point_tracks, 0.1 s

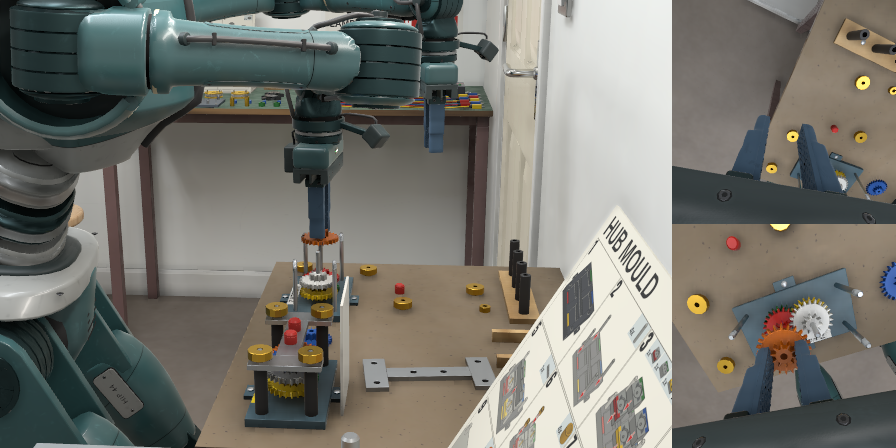R -22 3 1338, 1 96 28, -19 28 -94, 22. L 146 -122 1452, 1 96 28, 9 28 -96, 28. Base. Camera 485, -1 -96 -28
0: (317.7, 139.3, 1.304)
1: (321.8, 220.9, 1.358)
2: (315.6, 229.4, 1.318)
10: (433.9, 60.1, 1.418)
11: (435.6, 144.2, 1.429)
12: (429.7, 137.8, 1.475)
base: (0.000, 0.000, 0.000)

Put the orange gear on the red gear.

0: (317.7, 141.5, 1.305)
1: (320.2, 225.1, 1.348)
2: (317.3, 229.2, 1.329)
10: (433.8, 59.9, 1.418)
11: (435.5, 144.1, 1.429)
12: (429.6, 137.7, 1.475)
